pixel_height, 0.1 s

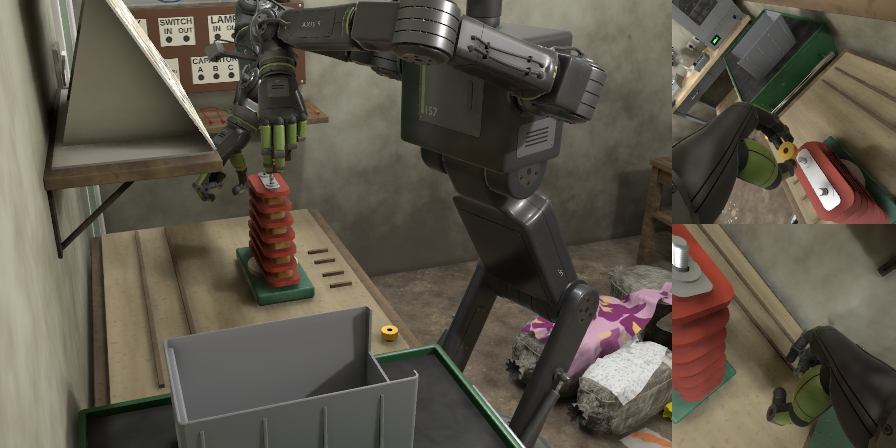R -219 512 1309, -1 100 0, -79 0 -61, 23, tips 17 20 106, 17 73 107, 6 44 74, -10 40 66, -22 39 59. L -106 389 1162, 1 100 0, -11 0 99, 18, tips 13 -31 123, 24 -65 125, 6 -63 124, -10 -43 56, -22 -42 51. Base. Camera 630, 0 40 92, 100 1 0

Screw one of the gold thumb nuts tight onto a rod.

R222199118500500500501t500500500i500500500m500500499r500500500l501499499 L271161240500500501485t503483495i499509497m500508497r500500500l501500500 B500500500
